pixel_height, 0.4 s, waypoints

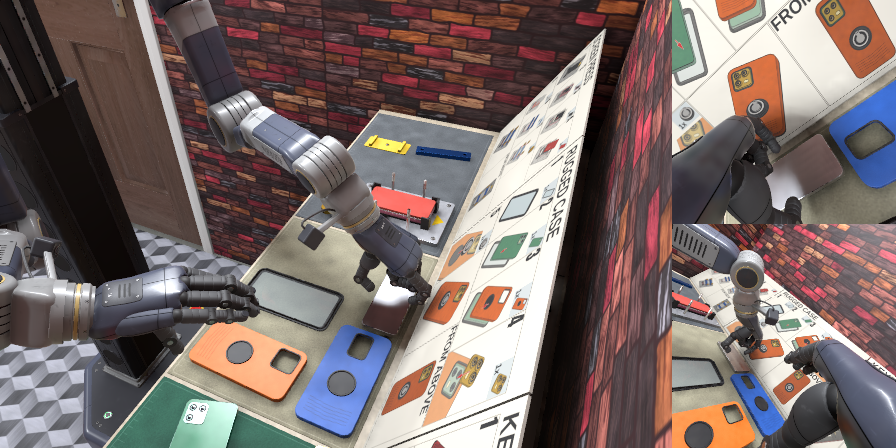R -169 492 390, 51 85 15, 81 -53 24, 96, tips 15 -12 123, 21 106 124, 4 106 125, -13 107 122, -28 104 102. L 67 613 528, 0 100 0, -91 0 42, 36, tips 15 -12 112, 15 -82 113, 6 -43 74, -10 -40 66, -22 -39 59. Base. Camera 635, -2 66 75, 100 3 0

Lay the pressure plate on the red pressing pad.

R210320143500500500500 L391305000500501500499t500500500i500500500m500500501r500500500l500500501 B500500500
